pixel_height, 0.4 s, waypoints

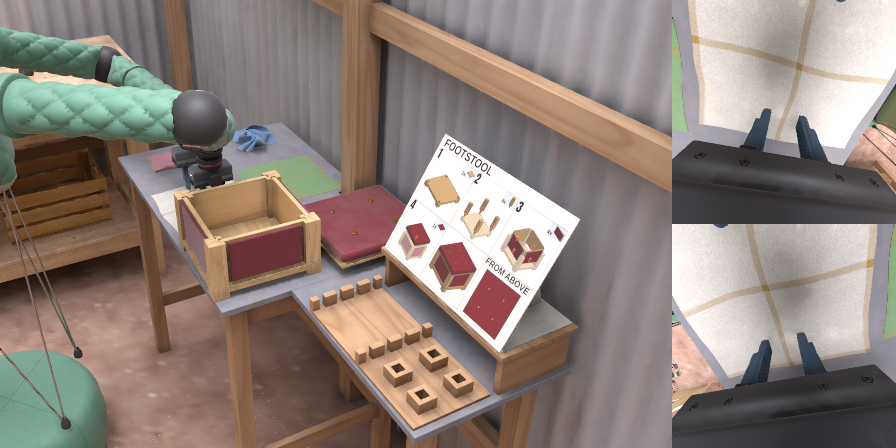R -337 1069 1810, -1 100 0, 88 0 48, 37. L -405 1069 1930, 0 100 0, -88 0 -47, 36. Base. Camera 1103, 0 53 85, 100 -1 0

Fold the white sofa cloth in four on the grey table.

R213209013500500500500 L195188012500501500500 B500500500
